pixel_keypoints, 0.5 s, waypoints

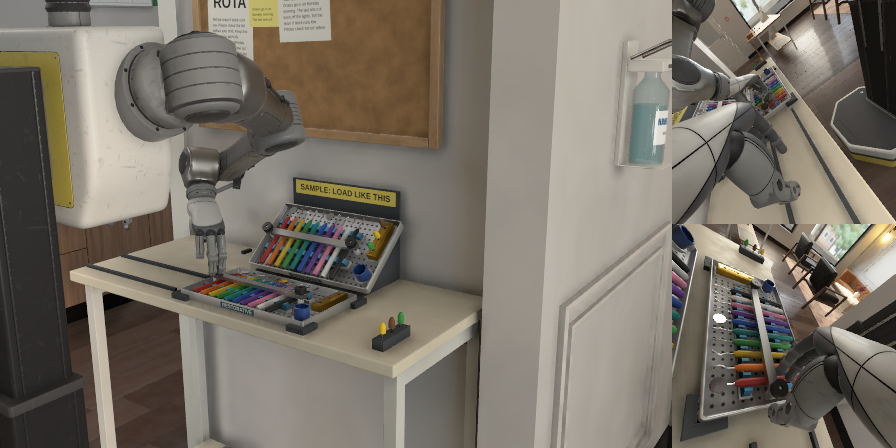R -263 91 1648, -1 97 25, 27 24 -93, 39, tips 14 23 134, 26 78 135, 7 79 135, -11 43 71. L -504 -5 1757, 1 97 25, -81 -14 57, 26, tips 14 -21 134, 16 -80 136, 7 -47 81, -11 -43 71. Camera 545, -1 -97 -25

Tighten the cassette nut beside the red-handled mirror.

R377481500365560487393562513t500500500i500501500m500500500r500500500 L278419500277494499288498501t500500500i499500500m500500500r500500500
